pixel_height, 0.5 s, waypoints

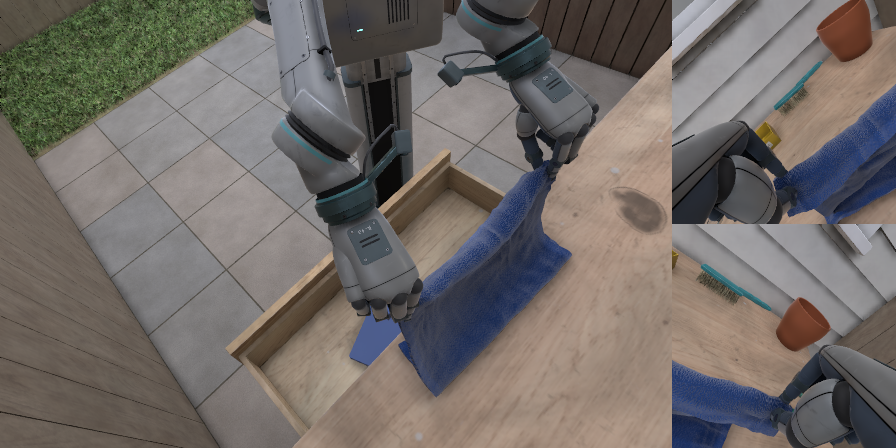R -3 461 188, 4 99 -12, 40 -13 -91, 0, tips 16 45 121, 16 61 122, 7 33 71, -8 29 64, -17 32 56. L 209 461 372, 8 99 -12, -57 14 81, 0, tips 16 -44 120, 16 -60 122, 7 -33 70, -8 -29 64, -17 -31 57. Camera 799, -14 82 56, 99 17 0

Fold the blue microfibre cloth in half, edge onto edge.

R376252451500500500500t502519490i503479493m500500500r500499499l501500501 L551098450500500500500t502484492i503515495m500500500r500500499l500500501
